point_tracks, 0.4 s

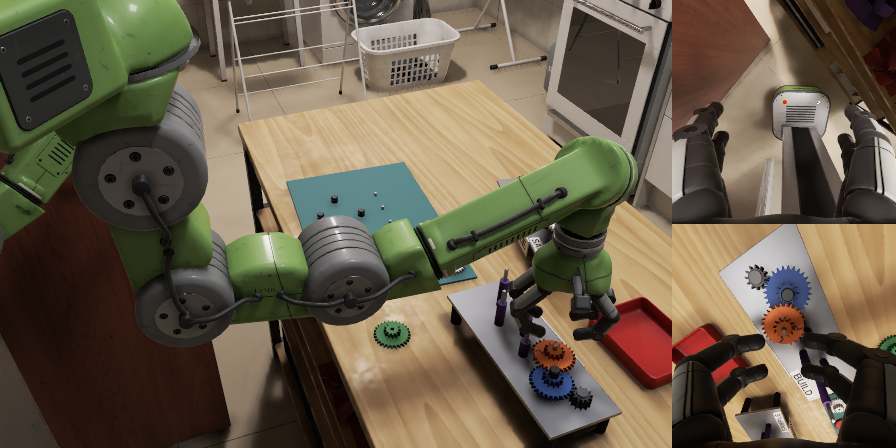R 302 143 869, 4 79 61, -99 -6 14, 35, tips 18 -25 130, 18 25 131, -18 25 131, -18 -25 131. L -341 -16 1123, 3 80 61, 90 24 -37, 126, tips 18 74 147, 18 -74 147, -18 -74 147, -18 74 147. Base. Camera 762, -4 -79 -61
0: (571.6, 260.8, 0.796)
1: (576.1, 328.8, 0.865)
2: (534.8, 325.5, 0.873)
3: (0.018, -0.025, 0.130)
4: (0.018, 0.025, 0.131)
5: (-0.018, 0.025, 0.131)
6: (-0.018, -0.025, 0.131)
10: (127.1, 156.0, 1.050)
11: (176.0, 224.3, 1.096)
12: (111.4, 204.6, 1.150)
13: (0.018, 0.074, 0.147)
14: (0.018, -0.074, 0.147)
15: (-0.018, -0.074, 0.147)
16: (-0.018, 0.074, 0.147)
base: (0.000, 0.000, 0.000)

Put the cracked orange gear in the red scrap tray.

0: (568.7, 266.5, 0.802)
1: (573.1, 332.4, 0.873)
2: (532.5, 331.3, 0.877)
10: (126.8, 156.1, 1.050)
11: (175.8, 224.2, 1.096)
12: (111.2, 204.6, 1.150)
